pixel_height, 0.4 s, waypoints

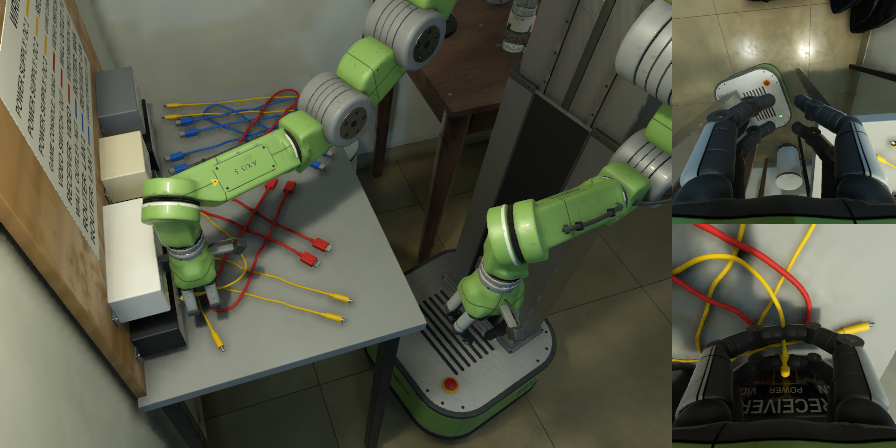R -231 821 495, 0 100 0, 29 0 -96, 0, tips 18 -4 128, 18 5 128, -18 10 128, -18 -9 128. L 235 791 420, -1 100 0, -98 0 -20, 20, tips 18 18 147, 18 -18 147, -18 -18 147, -18 18 147. Base. Camera 841, 0 78 63, 100 0 0

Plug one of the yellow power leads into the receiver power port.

R197297021500500500500t500522481i500468469m500467472r500533471 L475325051500500500501t500499500i500499501m500500500r500501500 B500500500
